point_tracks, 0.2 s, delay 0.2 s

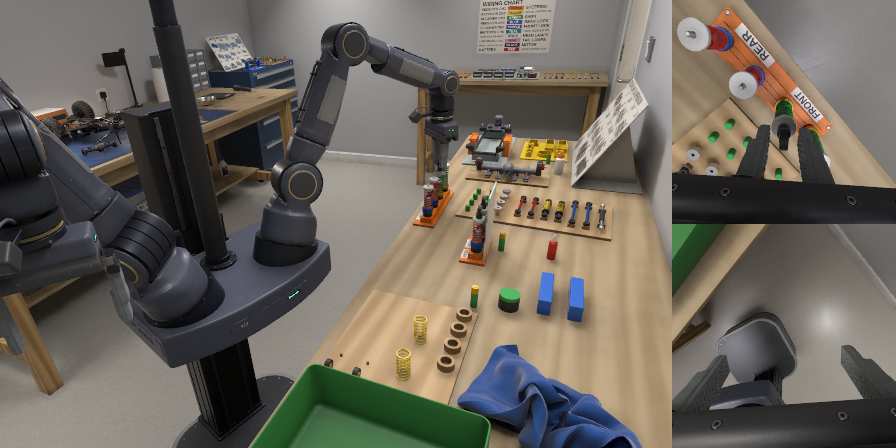R -321 124 543, 8 89 46, -91 24 -33, 110. L 303 -183 1301, 7 89 45, -30 -41 86, 27. Base. Camera 589, -7 -89 -45
0: (34.4, 238.7, 0.488)
1: (128.8, 308.0, 0.564)
2: (10.8, 342.1, 0.522)
10: (440.4, 119.7, 1.247)
11: (434.9, 158.2, 1.321)
12: (442.9, 162.9, 1.281)
base: (0.000, 0.000, 0.000)

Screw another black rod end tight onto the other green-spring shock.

0: (34.2, 239.0, 0.488)
1: (128.8, 308.2, 0.564)
2: (10.8, 342.3, 0.522)
10: (440.6, 119.1, 1.246)
11: (437.2, 158.9, 1.309)
12: (440.8, 160.9, 1.292)
